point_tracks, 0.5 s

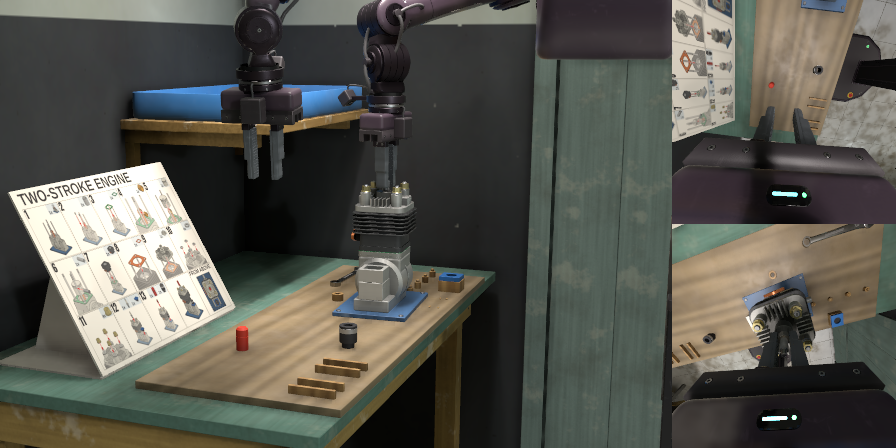R 89 -78 1797, 0 98 18, 53 -15 83, 15. L -105 -80 1492, 3 96 28, 96 5 -29, 26. Base. Camera 475, 0 -98 -17
0: (385.4, 111.9, 1.775)
1: (380.0, 180.5, 1.782)
2: (389.6, 178.3, 1.811)
10: (259.9, 88.6, 1.459)
11: (278.6, 169.9, 1.486)
12: (249.5, 168.7, 1.499)
base: (0.000, 0.000, 0.000)

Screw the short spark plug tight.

0: (385.0, 111.8, 1.775)
1: (378.4, 180.7, 1.777)
2: (390.3, 177.8, 1.815)
10: (259.6, 88.8, 1.459)
11: (278.2, 170.1, 1.486)
12: (249.1, 168.9, 1.499)
